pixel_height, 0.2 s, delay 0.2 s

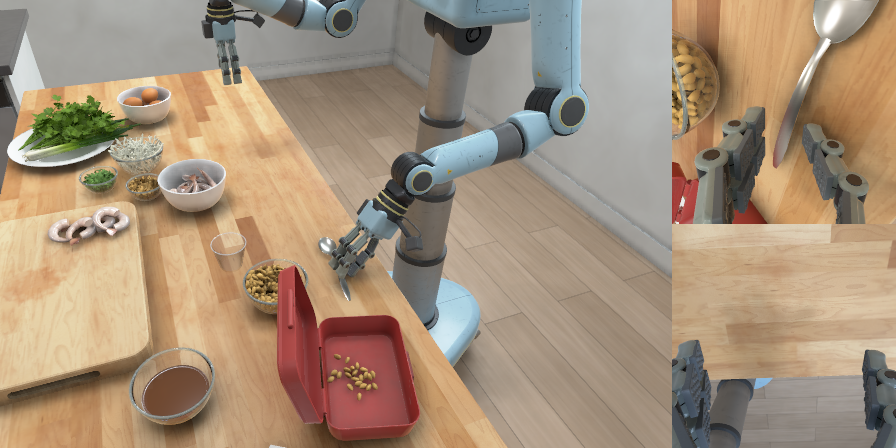R -271 503 1288, 0 100 0, -36 0 93, 104. L 33 678 741, -54 79 -30, 64 61 46, 30. Camera 703, 1 61 79, 100 -2 0

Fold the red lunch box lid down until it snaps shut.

R227074200 L335252073503495501492
